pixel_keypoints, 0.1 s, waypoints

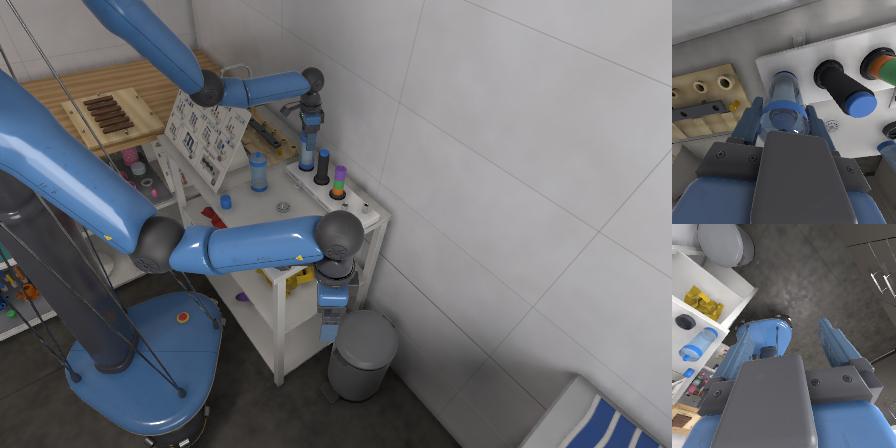R -18 170 758, -11 69 72, 4 73 -69, 94. L -96 -286 1355, -11 68 72, 27 72 -64, 58. Base. Camera 931, 11 -69 -72

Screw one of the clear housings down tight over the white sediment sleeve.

R496574501 L473330500465382504478370496 B500500500
